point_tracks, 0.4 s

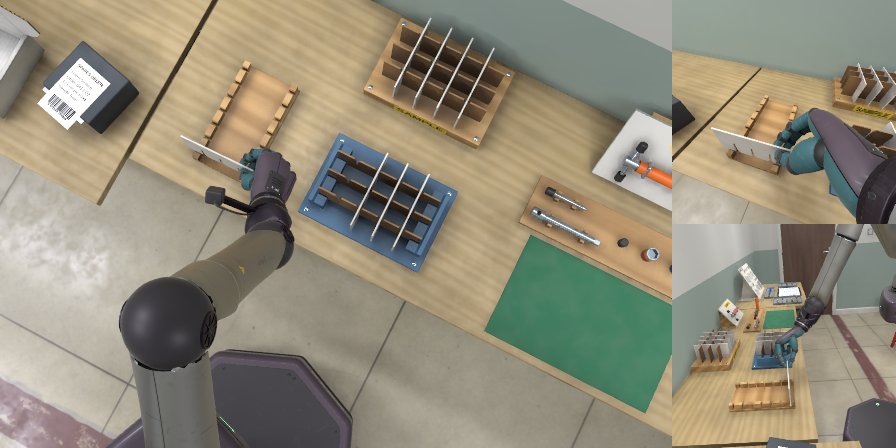R -158 -98 1330, -47 -12 87, 47 -88 13, 0, tips 15 40 124, 24 54 125, 6 54 125, -10 40 60, -21 40 54. Camera 1389, -1 -15 -99
0: (272.9, 171.6, 1.225)
1: (243.4, 172.4, 1.329)
2: (248.8, 162.6, 1.332)
3: (0.015, 0.040, 0.124)
4: (0.024, 0.054, 0.125)
5: (0.006, 0.054, 0.125)
6: (-0.010, 0.040, 0.060)
7: (-0.021, 0.040, 0.054)

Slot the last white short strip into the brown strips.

0: (276.4, 174.7, 1.153)
1: (248.4, 168.6, 1.259)
2: (256.0, 159.5, 1.261)
3: (0.016, 0.047, 0.121)
4: (0.023, 0.049, 0.124)
5: (0.006, 0.052, 0.123)
6: (-0.010, 0.041, 0.057)
7: (-0.021, 0.040, 0.053)
